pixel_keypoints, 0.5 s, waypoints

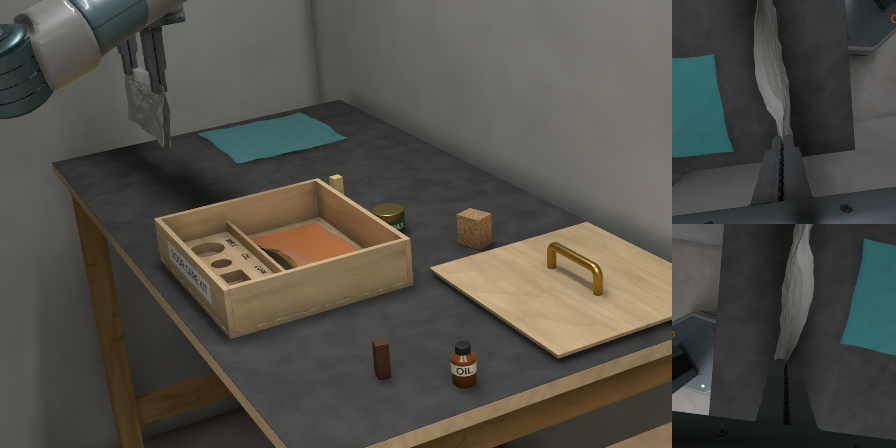R -342 -266 2138, 8 92 38, 89 -24 38, 3. L -426 -324 2298, 9 92 38, -89 24 -38, 3. Base. Camera 741, -9 -92 -38

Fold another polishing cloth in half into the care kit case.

R361189469366286469374283470 L310174462315264462322262463 B500500500
